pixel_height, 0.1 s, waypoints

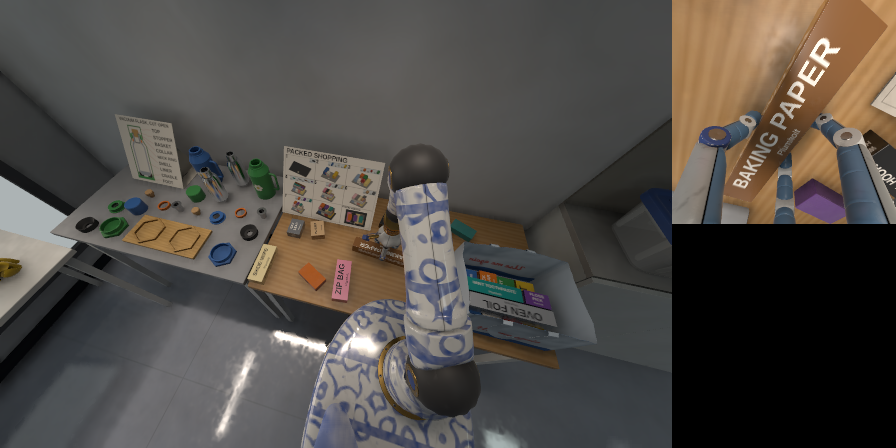R 196 804 427, 1 100 1, 36 -1 93, 59, tips 0 -39 152, 32 20 153, -32 20 153. Base. Camera 848, 0 83 56, 100 0 0

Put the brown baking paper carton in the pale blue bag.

R388245075499498500486t500509498i497493499m503493499 B500500500
